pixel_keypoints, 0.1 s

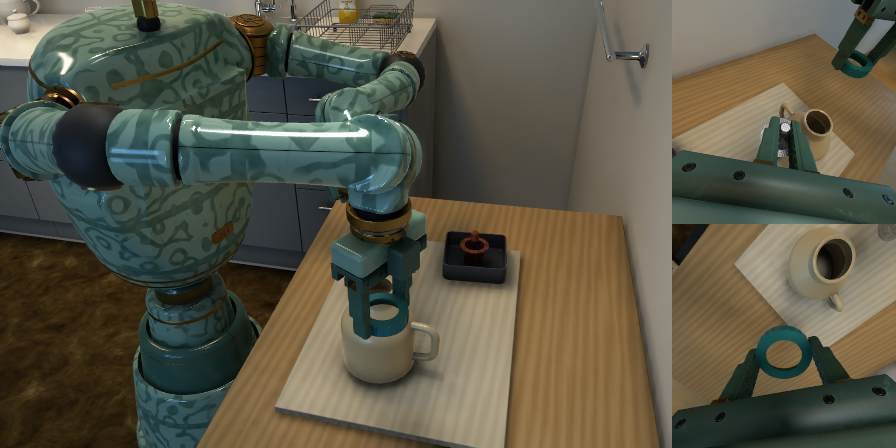R 55 105 732, 7 83 55, 70 -43 57, 61. L 91 9 895, 37 87 -33, -91 27 -32, 12. Base. Camera 699, -6 -84 -54

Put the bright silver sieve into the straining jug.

R542505500526651505563608495 L502392483525500484538494479 B500500500
